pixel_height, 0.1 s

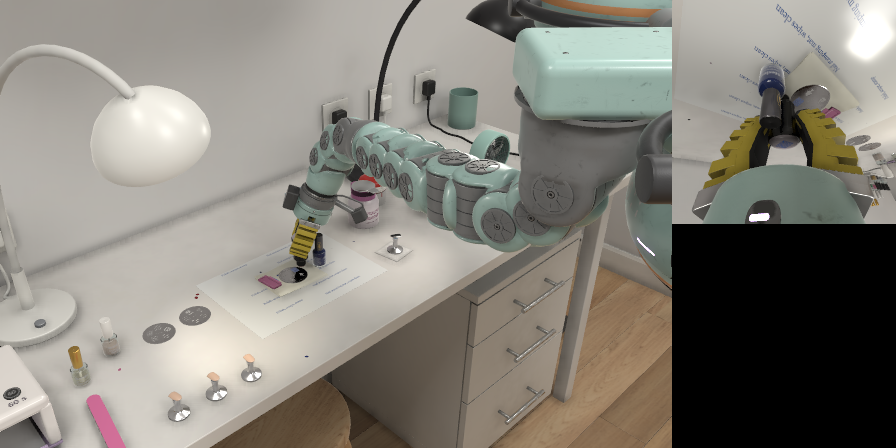R -82 666 1086, -35 94 1, -2 1 -100, 25. Camera 718, -1 50 87, 100 2 0

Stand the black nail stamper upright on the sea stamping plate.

R299238061500500500477
